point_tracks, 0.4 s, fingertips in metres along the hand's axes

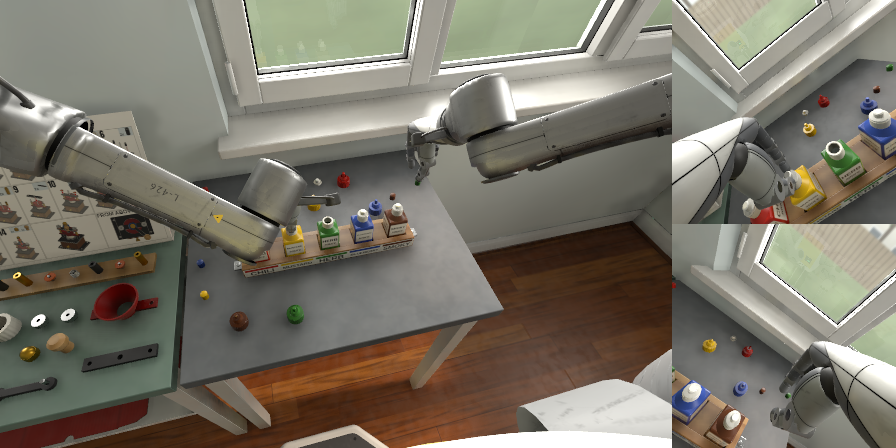R 166 -115 689, 0 63 78, -22 -76 61, 12, tips 15 30 134, 17 71 135, 7 47 80, -11 44 71. L -95 -3 688, 0 63 78, 23 76 -61, 1, tips 17 -38 133, 18 -63 134, 7 -48 72, -11 -45 64. Base. Head -13 51. Camera 656, 0 -63 -78
0: (427.0, 117.6, 0.596)
1: (417.6, 173.1, 0.679)
2: (411.9, 163.0, 0.699)
3 thumb: (0.015, 0.030, 0.134)
4 index: (0.017, 0.071, 0.135)
5 middle: (0.007, 0.047, 0.080)
6 ring: (-0.011, 0.044, 0.071)
10: (282.0, 179.5, 0.595)
11: (290.0, 225.3, 0.682)
12: (288.6, 217.7, 0.695)
13 thumb: (0.017, -0.038, 0.133)
14 index: (0.018, -0.063, 0.134)
15 middle: (0.007, -0.048, 0.072)
16 ring: (-0.011, -0.045, 0.064)
base: (0.000, 0.000, 0.000)
head: (-0.229, 0.890)

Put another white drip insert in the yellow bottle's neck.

0: (426.7, 117.5, 0.597)
1: (417.5, 173.0, 0.680)
2: (411.7, 162.9, 0.700)
3 thumb: (0.016, 0.030, 0.134)
5 middle: (0.007, 0.048, 0.079)
10: (282.8, 186.6, 0.608)
11: (290.5, 230.6, 0.695)
12: (289.1, 223.4, 0.707)
13 thumb: (0.016, -0.041, 0.133)
14 index: (0.018, -0.060, 0.134)
